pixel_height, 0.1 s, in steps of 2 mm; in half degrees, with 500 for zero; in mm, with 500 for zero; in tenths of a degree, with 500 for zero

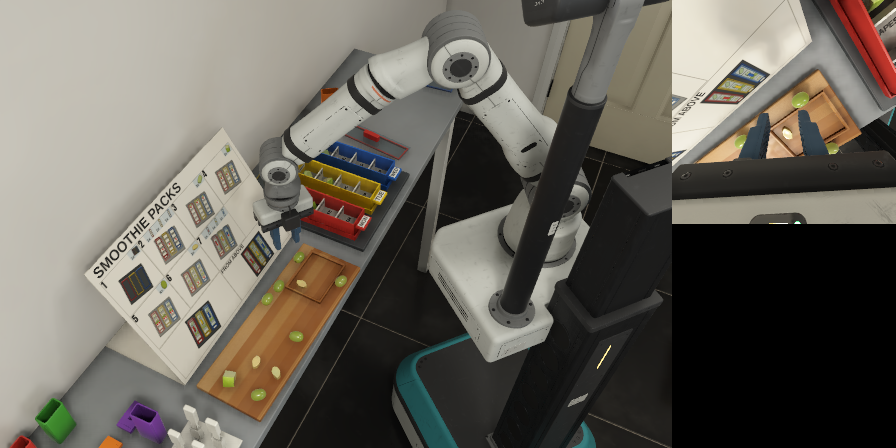R -104 1058 880, 0 100 0, 89 0 46, 31. Base. Camera 2003, 0 75 66, 100 0 0

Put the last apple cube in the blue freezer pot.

R275259473499514501500 B500500500
